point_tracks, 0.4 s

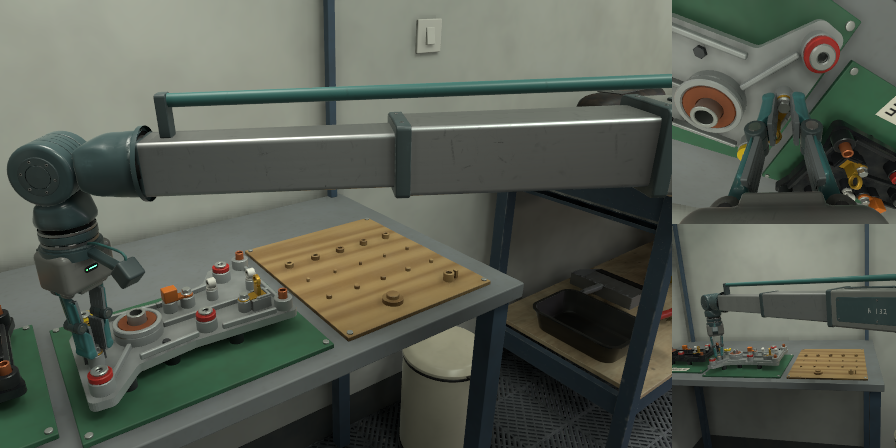R -307 148 676, 2 92 38, -45 35 -82, 12. Base. Camera 464, -1 -92 -38
0: (73.2, 254.4, 0.630)
1: (102.8, 333.2, 0.689)
2: (82.0, 346.6, 0.663)
base: (0.000, 0.000, 0.000)

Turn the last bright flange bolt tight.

0: (73.3, 255.4, 0.630)
1: (102.0, 335.2, 0.687)
2: (83.1, 346.2, 0.666)
